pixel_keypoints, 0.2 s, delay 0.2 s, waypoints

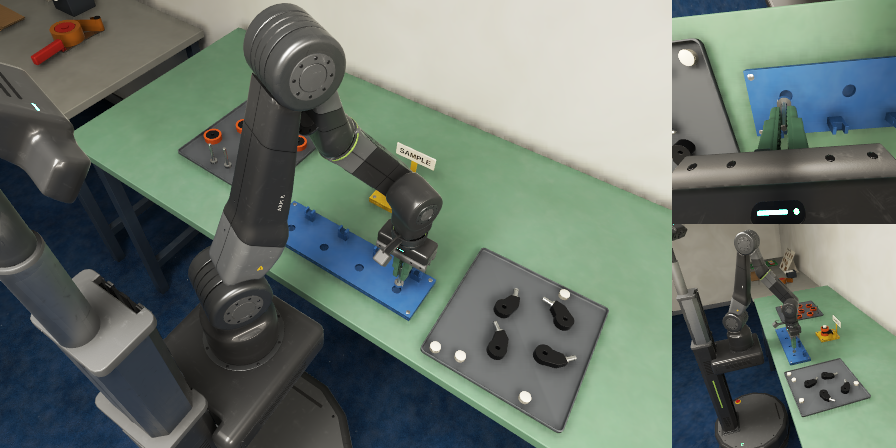R 138 102 1068, -1 63 78, -82 -46 36, 7. Base. Camera 982, 1 -63 -78

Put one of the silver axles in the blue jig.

R570518501567573502559566500 B500499500
